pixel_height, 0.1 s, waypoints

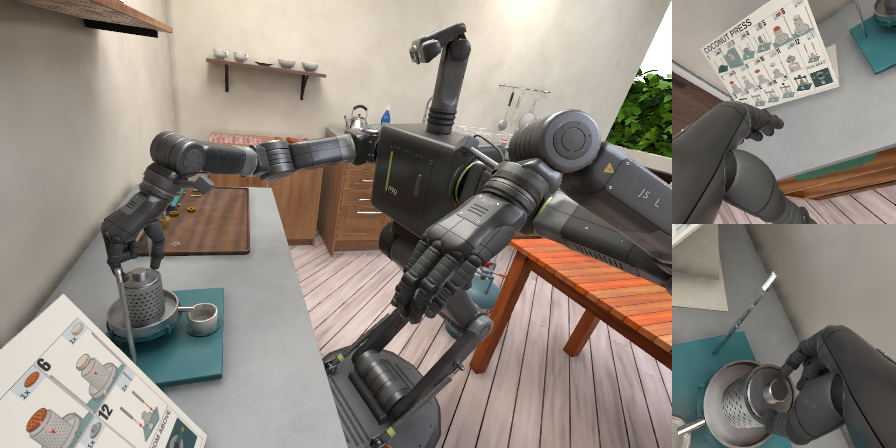R -315 368 500, 1 100 1, -57 1 -82, 24, tips 15 20 124, 15 74 125, 7 43 73, -10 40 65, -21 39 59. L 162 241 346, 0 100 0, 87 0 49, 96, tips 15 12 123, 21 -106 124, 4 -106 125, -13 -107 122, -28 -104 102. Base. Camera 535, 5 42 91, 99 -13 0

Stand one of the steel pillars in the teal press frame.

R137260183499500500499t500500500m500500499r500500500l501500500 L435290294500499500500 B500500500
